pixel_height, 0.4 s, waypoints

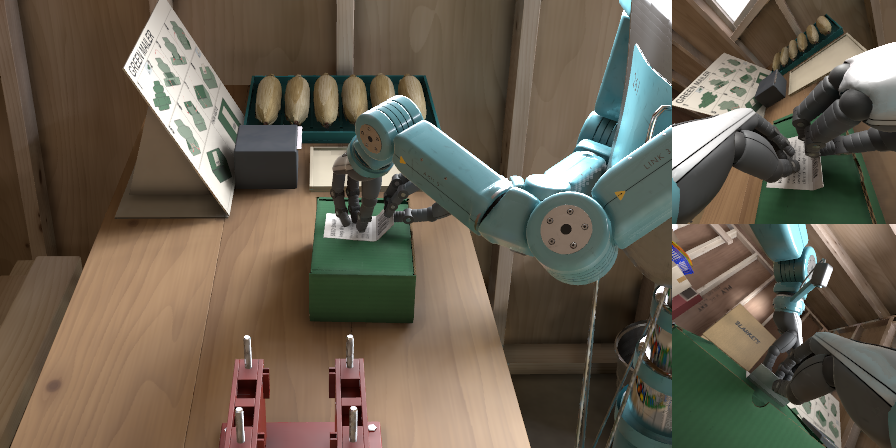R 88 668 1243, -84 54 4, -53 -84 3, 0, tips 15 42 123, 21 53 123, 5 54 123. L 32 679 1243, -1 100 3, 47 3 -88, 8, tips 17 -35 125, 21 -57 126, 5 -58 126. Base. Camera 772, 0 48 88, 100 0 0

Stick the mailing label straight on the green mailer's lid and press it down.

R394211106500499500501t500503499i500498499m500499499 L336225082500499500498t497497499i500500500m500500500 B500500500
